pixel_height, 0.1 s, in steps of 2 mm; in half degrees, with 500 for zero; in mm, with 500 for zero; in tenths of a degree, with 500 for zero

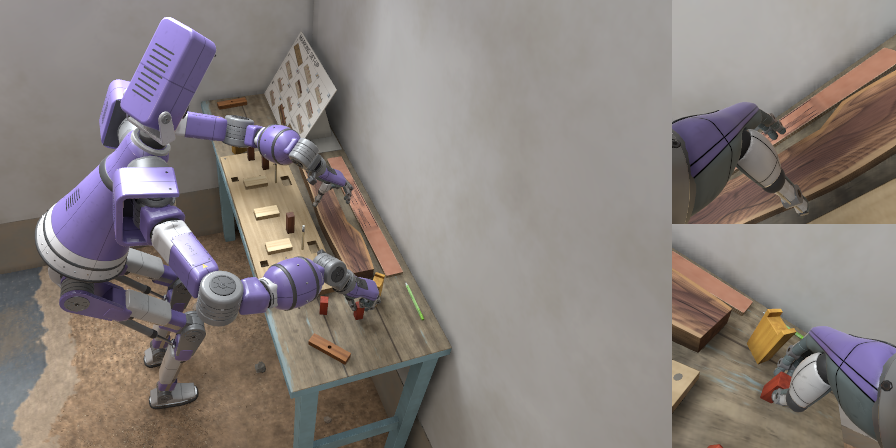R 160 1276 931, 0 100 0, 98 0 22, 16, tips 14 31 124, 25 61 126, 6 63 125, -10 40 60. L 76 1246 1315, -5 100 -2, -94 -5 -33, 93, tips 15 7 124, 24 -101 125, 6 -101 125, -10 -40 66. Base. Camera 2107, 5 72 70, 100 -7 0

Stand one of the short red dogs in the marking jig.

R359305416500500500485t504523492i497486495m499490496r500501497 L330200430500500500499t500500500i500500500m500500500r500500500
